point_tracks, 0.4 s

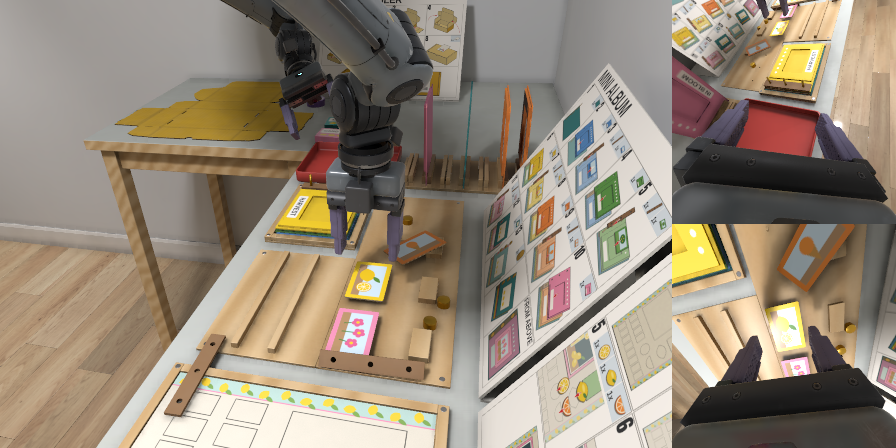R 44 31 715, 4 86 52, 96 11 -27, 66. L -40 -210 1044, 26 88 -41, -89 38 25, 94. Base. Camera 463, -5 -86 -52
0: (364.9, 166.8, 0.653)
1: (336.7, 241.1, 0.726)
2: (396.3, 248.6, 0.704)
10: (301.9, 75.9, 1.093)
11: (291.3, 132.1, 1.059)
12: (340.3, 108.3, 1.030)
base: (0.000, 0.000, 0.000)

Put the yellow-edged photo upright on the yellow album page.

0: (366.2, 176.4, 0.652)
1: (337.2, 250.5, 0.724)
2: (397.5, 257.0, 0.704)
10: (301.8, 75.8, 1.094)
11: (291.2, 131.9, 1.059)
12: (340.2, 108.2, 1.031)
